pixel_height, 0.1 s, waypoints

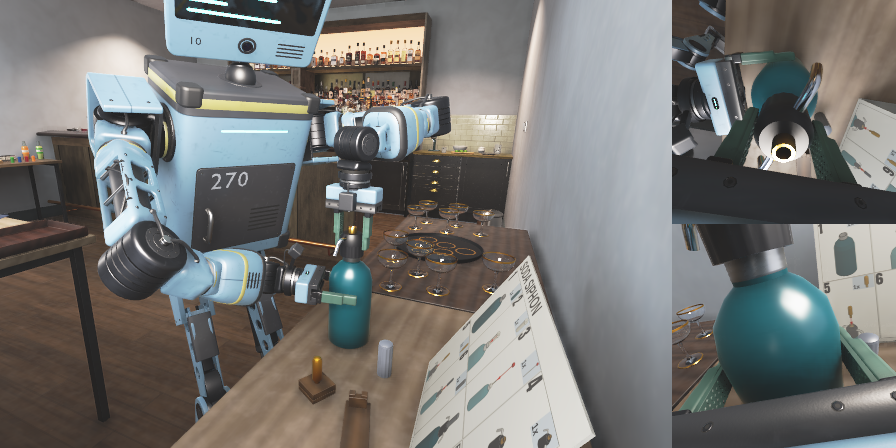R 47 355 755, 99 7 -13, -13 1 -99, 94. L 41 243 756, -1 100 0, 91 1 -42, 51. Base. Camera 480, 1 26 97, 100 -2 0

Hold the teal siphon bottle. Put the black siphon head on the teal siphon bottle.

R352288125499501499490 L351242234501500499515 B500500500
